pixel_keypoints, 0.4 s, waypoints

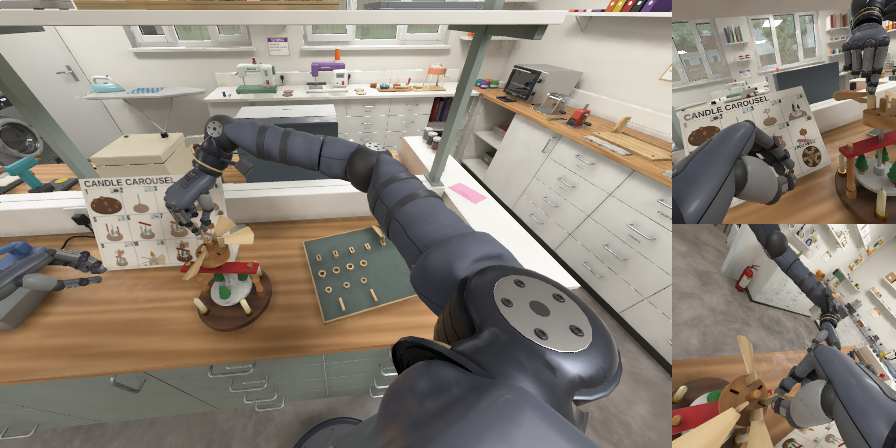R -316 11 523, -14 76 63, -66 41 -63, 0, tips 16 38 124, 17 52 126, 6 45 63, -11 43 56, -22 41 51. L -534 112 504, 53 33 78, 0 92 -39, 5, tips 15 -37 125, 21 -57 126, 4 -57 126, -12 -57 122, -28 -60 109. Base. Head -41 43. Camera 637, 0 -73 -68

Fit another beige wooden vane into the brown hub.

R348444511367507511359513511t502510497i501490496m500500500r500500500l501499501 L171558500258584497264563503t500501501i500500500m500500500r500500500l500501500 B500500500 E500500
